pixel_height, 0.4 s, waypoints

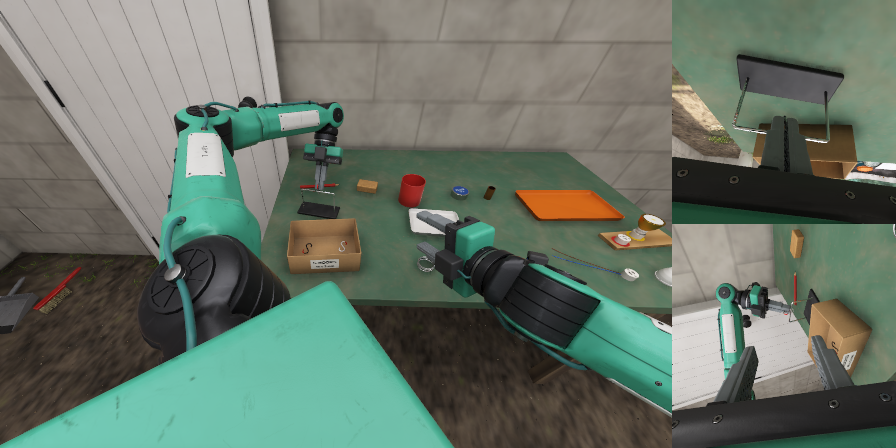R 164 337 341, -37 31 88, 15 95 -27, 56. L -52 462 675, -14 84 -53, 97 0 -24, 2. Camera 549, 0 68 73, 100 0 0

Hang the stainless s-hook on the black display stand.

R424231212 L319186084500500501498
